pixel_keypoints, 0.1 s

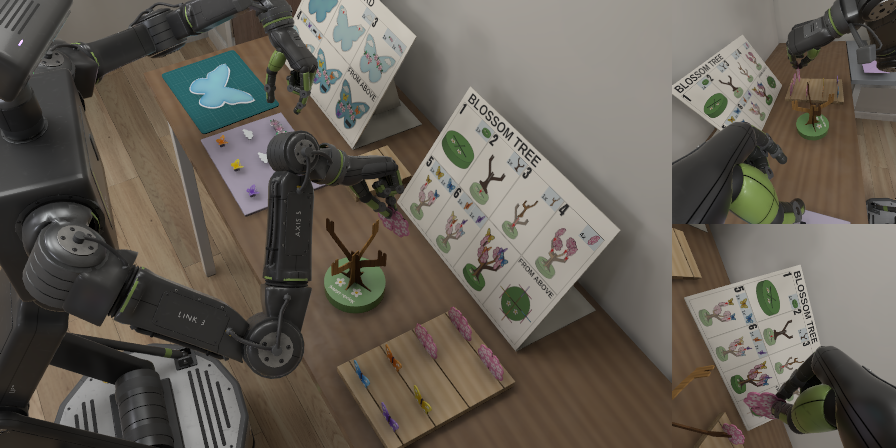R 91 -26 1214, 47 77 44, 70 -62 34, 0, tips 15 41 125, 17 54 126, 7 44 64, -10 42 58, -22 42 52. L -100 -238 1378, -26 87 41, -86 -40 31, 29, tips 15 -17 124, 15 -77 126, 6 -43 74, -10 -40 66, -21 -39 59. Base. Camera 1144, 0 -65 -76

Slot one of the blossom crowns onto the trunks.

R507375524535462524545449526t501508498i501493497m500500500r500500500l500500500 L463227500437310501460324500t500500500i500500500m500500500r500500500l500500500
